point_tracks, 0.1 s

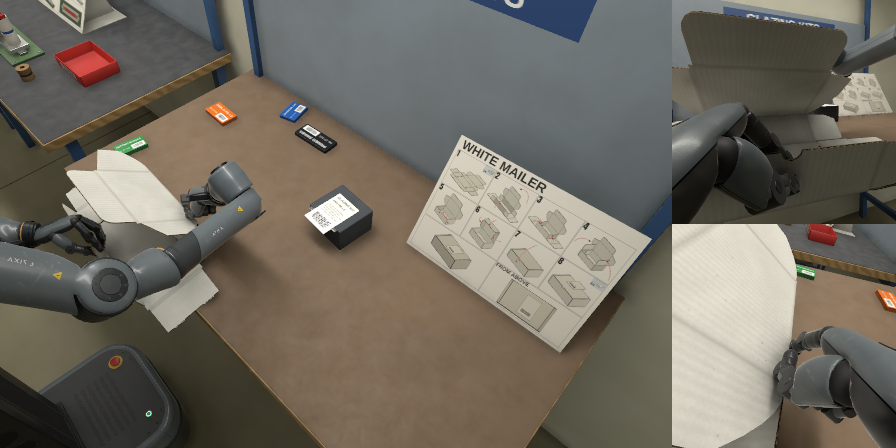R -341 0 1141, -26 79 56, -48 -61 63, 0, tips 36 77 94, 30 110 120, 6 41 64, -13 38 60. L -580 58 1129, 75 57 32, -61 79 1, 0, tips 18 -35 123, 24 -49 124, 6 -49 123, -13 -52 118. Base. Camera 1811, 0 -63 -78
0: (201.6, 182.2, 1.074)
1: (197.8, 225.3, 1.135)
2: (195.4, 220.4, 1.148)
3: (0.036, 0.077, 0.094)
4: (0.030, 0.110, 0.120)
5: (0.006, 0.041, 0.064)
6: (-0.013, 0.038, 0.060)
10: (49.9, 218.4, 1.090)
11: (94.3, 250.0, 1.129)
12: (99.2, 243.5, 1.129)
13: (0.018, -0.035, 0.123)
14: (0.024, -0.049, 0.124)
15: (0.006, -0.049, 0.123)
16: (-0.013, -0.052, 0.118)
base: (0.000, 0.000, 0.000)

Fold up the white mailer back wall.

0: (199.4, 182.0, 1.075)
1: (196.3, 225.5, 1.135)
2: (193.6, 220.7, 1.147)
4: (0.030, 0.109, 0.121)
6: (-0.013, 0.038, 0.059)
10: (54.7, 213.1, 1.092)
11: (97.5, 246.4, 1.129)
12: (102.8, 240.0, 1.130)
13: (0.023, -0.069, 0.106)
14: (0.022, -0.022, 0.108)
15: (0.006, -0.048, 0.122)
16: (-0.013, -0.052, 0.119)
